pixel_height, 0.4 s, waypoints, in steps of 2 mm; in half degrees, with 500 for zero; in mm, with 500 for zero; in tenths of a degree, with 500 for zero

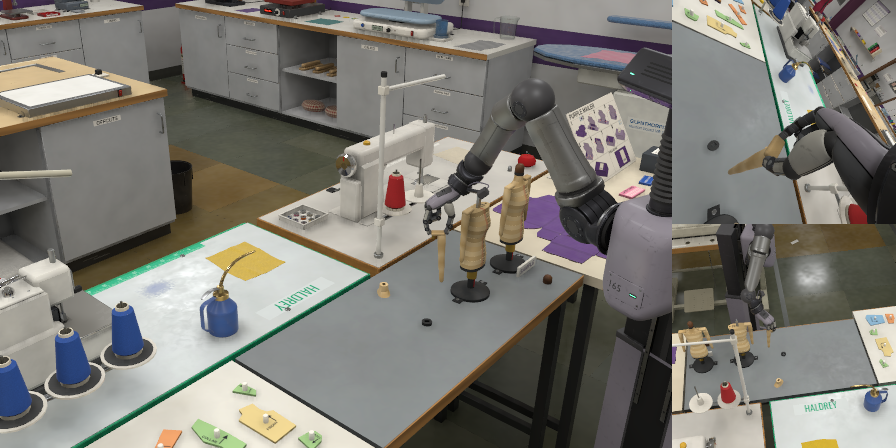R 259 793 1619, 2 100 -7, -100 1 -2, 19, tips 12 17 104, 12 60 105, 6 38 53, -8 36 47. Base. Camera 1795, 0 43 90, 100 0 0

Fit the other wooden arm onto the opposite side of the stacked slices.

R497201529493456495485t501513497i502488497m500500501r500500500 B500500500
